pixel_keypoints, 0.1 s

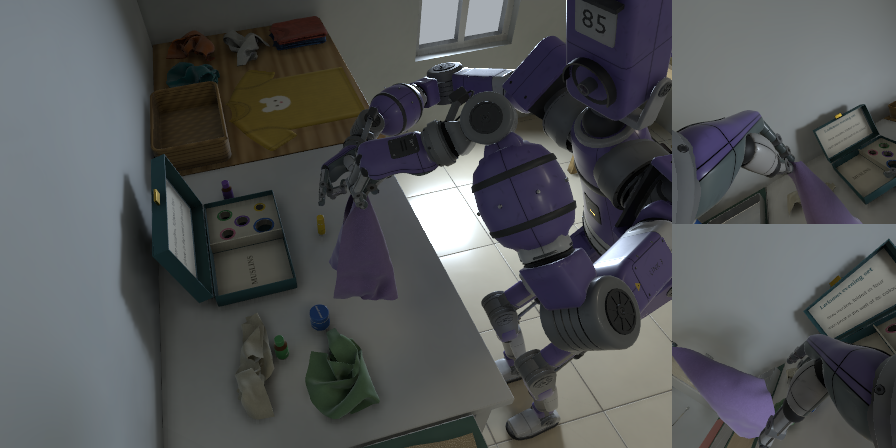R 25 -61 1084, 26 80 -54, -97 22 -14, 72, tips 15 -13 123, 15 105 124, 6 43 74, -10 41 66. L 41 -55 796, -33 54 77, 94 9 33, 0, tips 15 -42 125, 23 -52 126, 3 -46 125, -13 -47 121. Base. Camera 971, -5 -69 -72

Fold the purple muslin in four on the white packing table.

R496396500530450500491463500t500500500i500501500m500500500r500499500 L556370500t502488496i498510496m500502499r500500500 B500500500
